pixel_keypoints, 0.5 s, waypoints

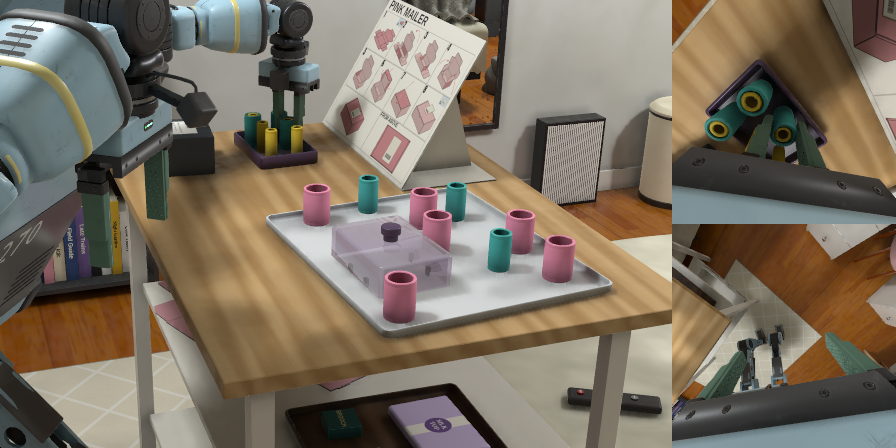R -196 5 1042, -2 92 38, -28 37 -89, 110. L -92 -196 2126, -2 92 38, 87 20 -45, 32. Base. Camera 698, 2 -92 -38

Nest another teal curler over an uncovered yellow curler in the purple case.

R288326500 L452260500466354499438346502 B500500500
